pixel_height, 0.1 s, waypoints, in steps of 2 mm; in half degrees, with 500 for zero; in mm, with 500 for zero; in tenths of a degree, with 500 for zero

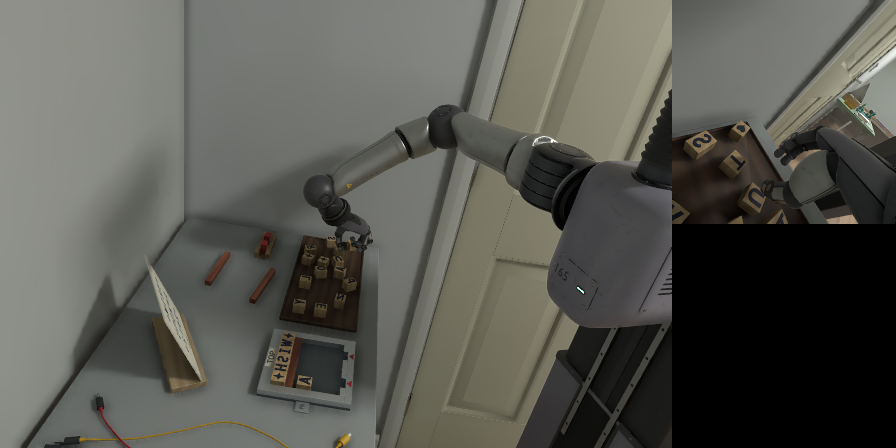R 122 638 1064, 0 98 19, 97 -5 25, 29, tips 12 18 104, 20 60 105, 5 60 105, -8 34 55. Base. Camera 1495, 7 48 88, 99 -14 0

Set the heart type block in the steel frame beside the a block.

R353237426504493501499t500500500i500499500m500499500r500500500 B500500500
